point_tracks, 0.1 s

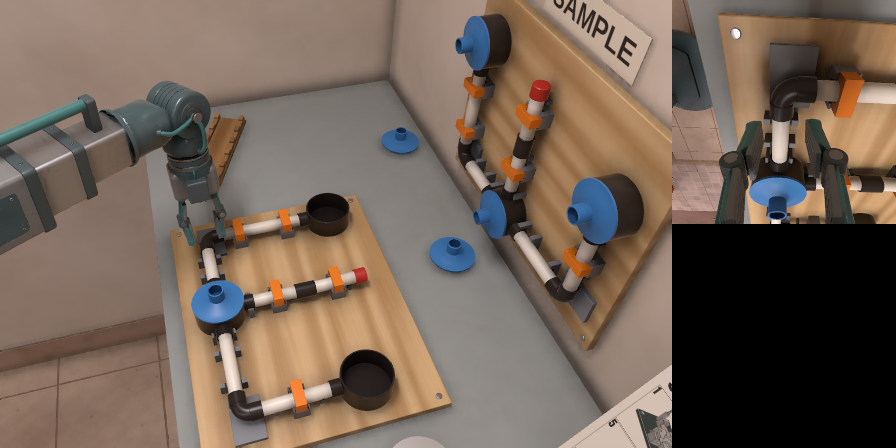R -222 12 1002, 4 79 61, 93 -25 27, 38. Base. Camera 1662, 1 -69 -72
0: (191.0, 170.5, 0.928)
1: (187.0, 234.6, 0.994)
2: (220.9, 225.8, 1.009)
base: (0.000, 0.000, 0.000)

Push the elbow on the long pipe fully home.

0: (189.6, 172.7, 0.930)
1: (185.7, 236.3, 0.997)
2: (220.0, 228.8, 1.009)
